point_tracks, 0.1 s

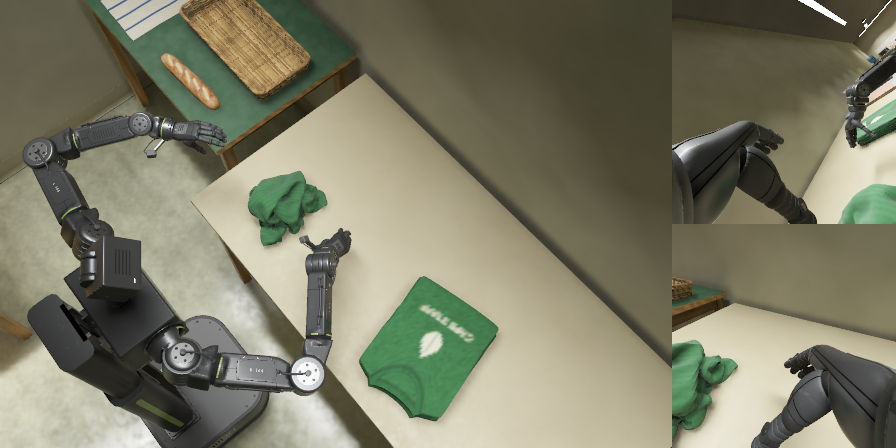R -22 47 2034, -31 -1 95, 81 -52 25, 81, tips 13 -10 103, 18 89 104, 3 90 105, -11 90 102, -24 88 86. L -353 -219 1974, 72 39 58, -67 17 72, 81, tips 13 10 103, 18 -89 104, 3 -90 105, -11 -90 102, -24 -88 86. Base. Camera 2030, -4 -40 -92
0: (340.3, 240.6, 1.919)
1: (313.5, 248.2, 2.021)
2: (341.4, 230.1, 2.047)
3: (0.013, -0.010, 0.103)
4: (0.018, 0.089, 0.104)
5: (0.003, 0.090, 0.105)
6: (-0.011, 0.090, 0.102)
7: (-0.024, 0.088, 0.086)
10: (175.4, 126.8, 1.905)
11: (202.0, 150.7, 2.010)
12: (221.0, 141.8, 1.937)
13: (0.013, 0.010, 0.103)
14: (0.018, -0.089, 0.104)
15: (0.003, -0.090, 0.105)
16: (-0.011, -0.090, 0.102)
17: (-0.024, -0.088, 0.086)
base: (0.000, 0.000, 0.000)

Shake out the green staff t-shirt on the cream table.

0: (325.1, 224.2, 1.947)
1: (300.7, 233.8, 2.050)
2: (327.2, 214.0, 2.074)
10: (175.3, 126.7, 1.905)
11: (201.9, 150.7, 2.010)
12: (220.9, 141.8, 1.937)
